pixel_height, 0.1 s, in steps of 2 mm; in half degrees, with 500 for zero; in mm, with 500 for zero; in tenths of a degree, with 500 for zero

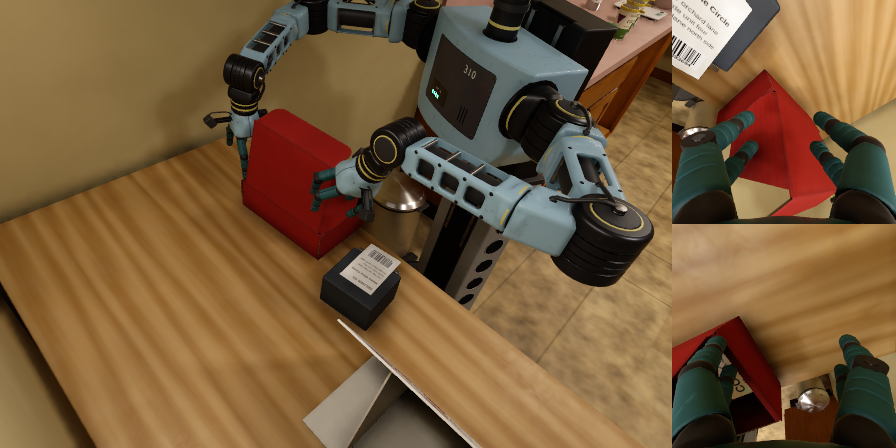R -149 670 894, -3 100 4, -43 -5 90, 112, tips 18 -68 130, 19 66 131, -19 67 131, -19 -63 132. L 61 575 649, -36 88 31, -93 -31 -22, 61, tips 19 38 131, 19 -38 131, -19 -38 131, -19 38 131. Base. Camera 1541, 8 70 71, 99 -11 0

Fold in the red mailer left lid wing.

R243156432504501501491t501512505i500500500m500500500r500499500 L331200483500500500499t500500500i500500500m500500500r500500500 B500500500
